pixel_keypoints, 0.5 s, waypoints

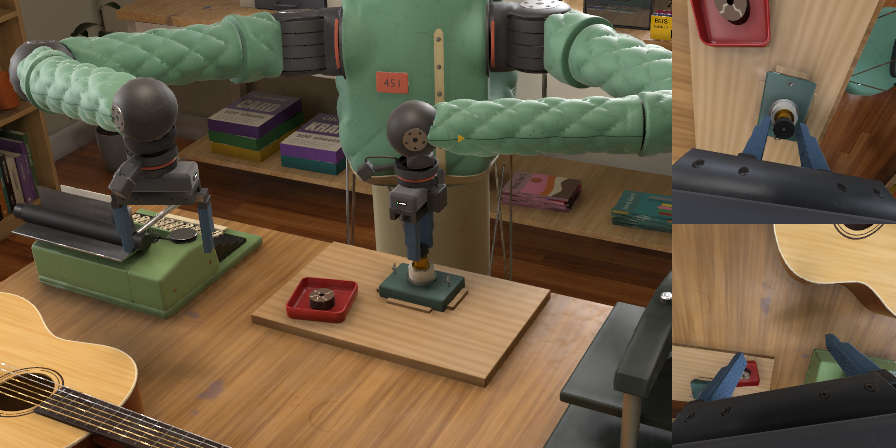R -244 27 1518, 8 88 47, -99 0 16, 110. L 138 37 1705, 8 88 47, 50 -44 75, 37. Camera 949, -7 -88 -47

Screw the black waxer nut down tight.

R320415500375527500290526500 L579434501573522501593542500
